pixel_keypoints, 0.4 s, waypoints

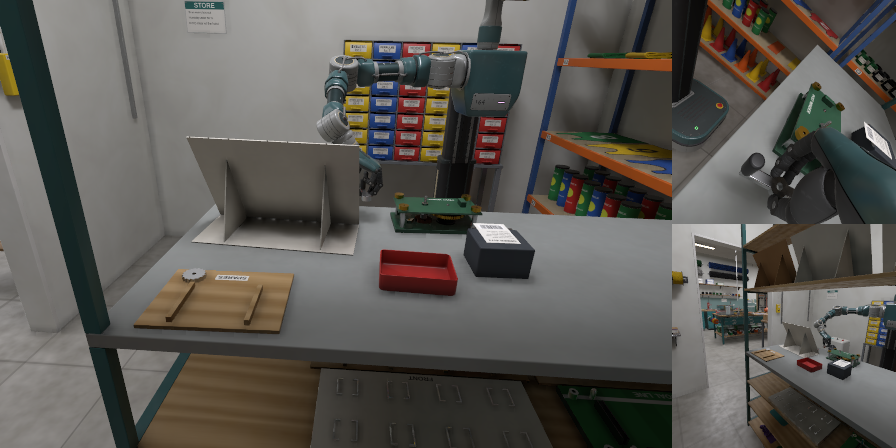R 90 -96 1195, -3 92 39, 100 3 1, 16, tips 14 27 125, 25 57 126, 6 58 125, -10 43 56, -22 42 51. Base. Camera 455, 2 -92 -39

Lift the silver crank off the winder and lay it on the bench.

R530413514525470513532470513t502516496i497491498m500494497r500500500l501499501 B500500500
